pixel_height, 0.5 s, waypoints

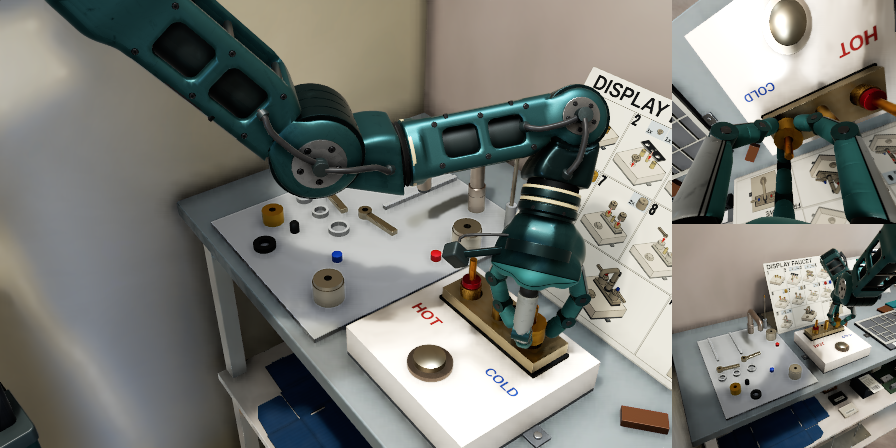R 194 604 608, 0 100 1, 40 -1 92, 27, tips 0 -16 150, 19 11 152, -24 14 154. Base. Camera 693, -2 59 80, 100 4 0

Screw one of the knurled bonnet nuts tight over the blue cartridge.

R534323089501471514502t500499500i502501500m498501501 B500500500
